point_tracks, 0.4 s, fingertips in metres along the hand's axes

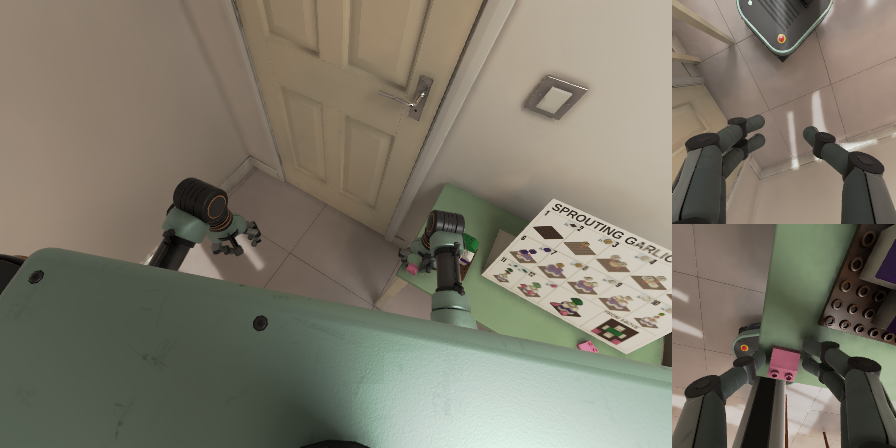R 250 127 839, -6 53 85, 96 27 -10, 40, tips 0 -29 146, 12 28 147, -12 28 147. L -254 56 709, 0 43 90, -86 47 -22, 42, tips 0 30 146, 12 -29 147, -12 -28 146. Base. Camera 1571, 0 -43 -90
0: (427.0, 245.7, 0.737)
1: (404.2, 260.1, 0.842)
2: (422.8, 265.5, 0.836)
3 thumb: (0.000, -0.029, 0.146)
4 index: (0.012, 0.028, 0.147)
5 middle: (-0.012, 0.028, 0.147)
10: (223.7, 224.9, 0.601)
11: (229.8, 249.5, 0.702)
12: (251.2, 238.4, 0.716)
13 thumb: (0.000, 0.030, 0.146)
14 index: (0.012, -0.029, 0.147)
15 middle: (-0.012, -0.028, 0.146)
base: (0.000, 0.000, 0.000)

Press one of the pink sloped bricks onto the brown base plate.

0: (426.9, 245.8, 0.737)
1: (408.0, 261.2, 0.841)
2: (418.8, 264.3, 0.837)
3 thumb: (0.000, -0.017, 0.145)
5 middle: (-0.012, 0.014, 0.145)
10: (223.8, 224.9, 0.601)
11: (229.9, 249.5, 0.702)
12: (251.3, 238.4, 0.716)
13 thumb: (0.000, 0.029, 0.146)
15 middle: (-0.012, -0.029, 0.146)
